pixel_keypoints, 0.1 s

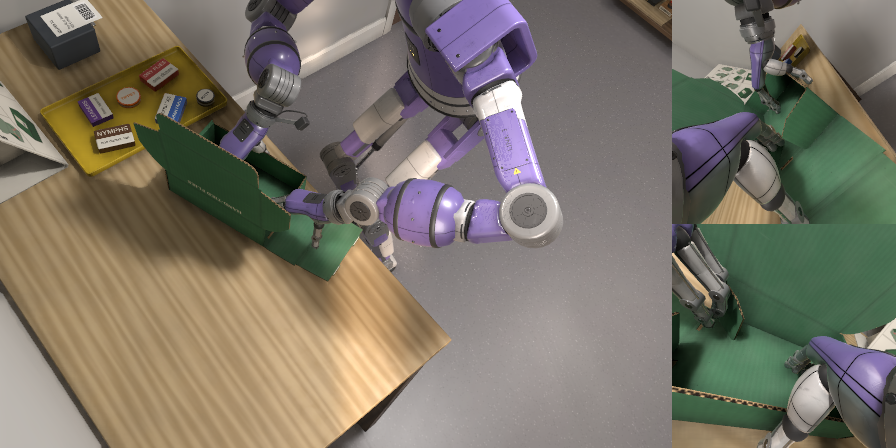R -203 -118 1402, -10 47 87, -76 53 -38, 96, tips 16 -9 122, 21 104 125, 4 106 126, -12 107 122. L -87 8 1329, -35 60 72, 82 57 -9, 94, tips 15 8 124, 21 -101 125, 4 -101 126, -13 -102 122. Base. Camera 1201, 13 -49 -87

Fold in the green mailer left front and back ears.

R405375506427403504388440510t500500500i500502500m501490502r500500500 L472449501478529500431480500t500500500i500500500m499499500r499498499 B500500500
